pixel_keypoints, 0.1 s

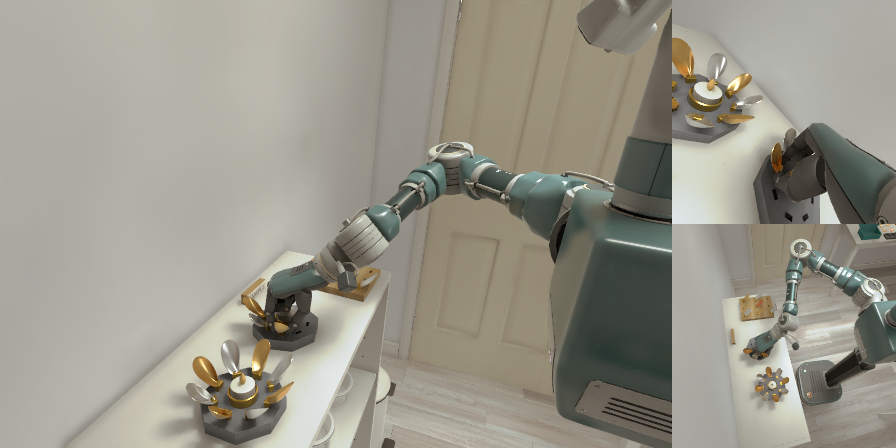R -100 189 748, -21 90 37, -98 -21 -5, 2, tips 14 35 124, 16 58 125, 7 45 63, -10 42 56, -22 42 51. Camera 490, 6 -93 -36

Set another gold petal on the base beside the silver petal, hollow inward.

R457569501450653500442650501t500499500i500500500m500500500r500500500l500500500
